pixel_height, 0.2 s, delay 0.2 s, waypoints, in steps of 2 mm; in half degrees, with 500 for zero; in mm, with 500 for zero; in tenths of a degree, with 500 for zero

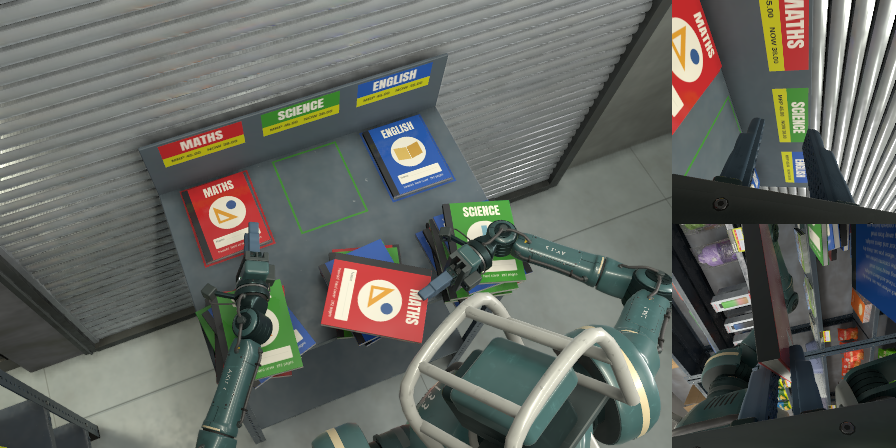R 200 1254 467, -80 1 -60, 1 100 1, 12. L -153 1259 602, -8 9 99, 28 -96 11, 36. Base. Camera 2302, 2 90 45, 100 -2 0

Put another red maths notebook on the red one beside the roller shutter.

R423295524500500501488 L271251530521579502500 B500500500
